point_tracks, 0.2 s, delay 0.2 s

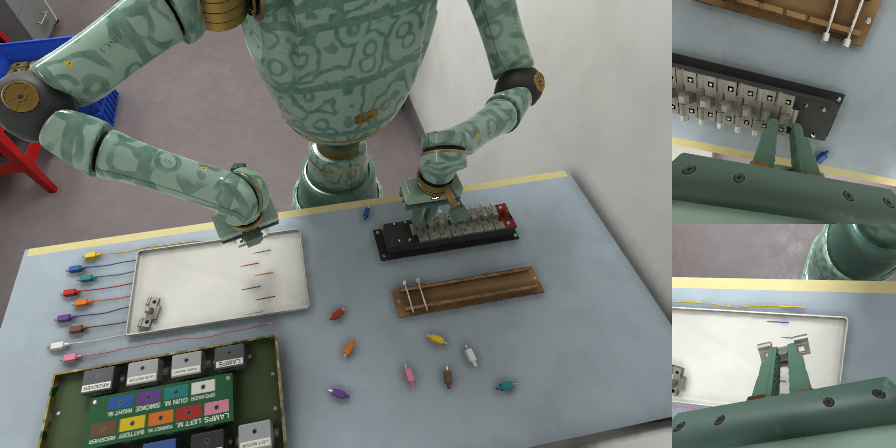R -180 22 777, -13 32 94, 90 -35 25, 11. L 189 -13 814, 1 53 85, -98 15 -8, 17. Base. Camera 769, 0 -54 -84
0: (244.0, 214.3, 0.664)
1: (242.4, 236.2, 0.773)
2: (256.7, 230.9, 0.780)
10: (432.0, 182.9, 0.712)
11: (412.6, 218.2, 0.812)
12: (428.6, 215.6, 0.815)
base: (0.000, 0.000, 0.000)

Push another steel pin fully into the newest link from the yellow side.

0: (282.6, 209.9, 0.669)
1: (291.0, 227.7, 0.785)
2: (299.5, 230.7, 0.781)
10: (431.7, 234.0, 0.677)
11: (411.4, 264.4, 0.777)
12: (428.2, 261.6, 0.780)
